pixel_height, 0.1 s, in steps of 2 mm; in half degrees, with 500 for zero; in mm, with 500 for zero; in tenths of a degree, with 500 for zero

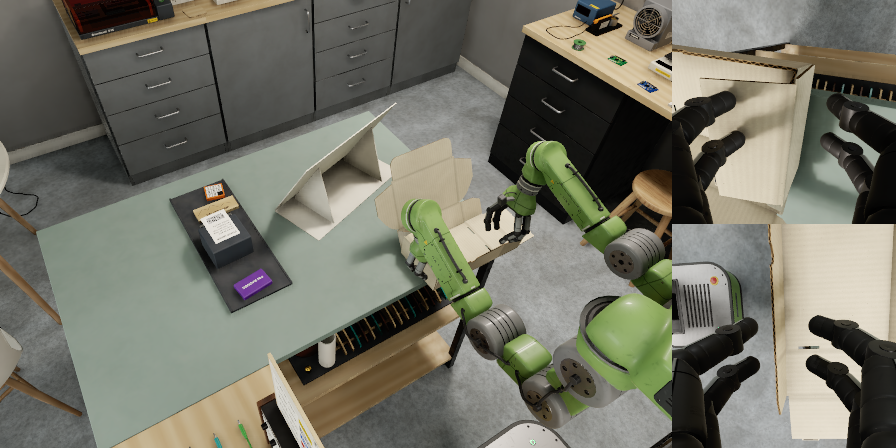R 473 1090 944, -27 94 -20, -49 4 87, 39, tips 18 -28 147, 18 27 147, -18 27 147, -18 -30 146. L 276 1127 863, 26 95 18, -79 32 -52, 71, tips 19 41 147, 18 -46 147, -18 -42 146, -18 41 147. Base. Camera 2075, 1 75 67, 100 -1 0

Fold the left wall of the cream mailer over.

R507223493490506526501t500500500i500500500m500501500r500501500 L431263472499500501497t500500500i500504501m500500500 B500500500
